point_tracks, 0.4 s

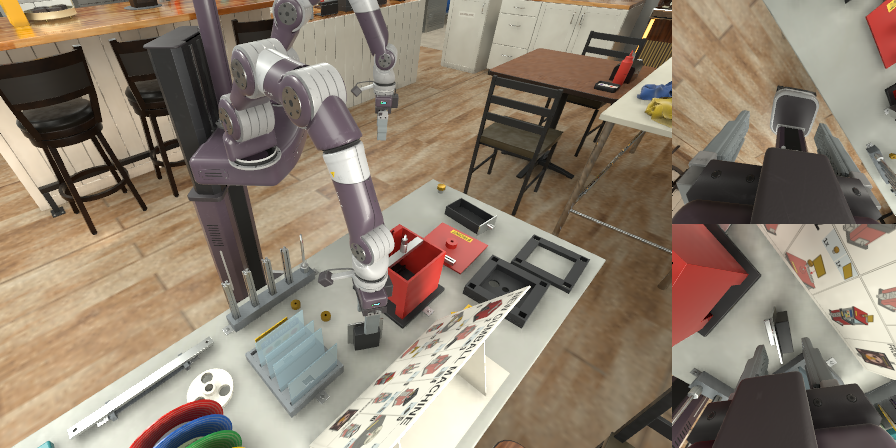R 70 207 782, 2 77 64, 19 62 -76, 49. L 151 -314 1168, 2 77 64, -8 64 -76, 94. Base. Camera 772, -2 -77 -64
0: (368.4, 280.2, 0.705)
1: (362.4, 303.7, 0.808)
2: (370.6, 329.5, 0.756)
10: (382.7, 92.0, 1.091)
11: (380.7, 136.2, 1.125)
12: (380.2, 121.1, 1.211)
base: (0.000, 0.000, 0.000)

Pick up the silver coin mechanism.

0: (368.0, 289.6, 0.722)
1: (362.2, 310.9, 0.826)
2: (370.2, 336.8, 0.773)
10: (382.7, 92.0, 1.091)
11: (380.7, 136.2, 1.125)
12: (380.2, 121.1, 1.212)
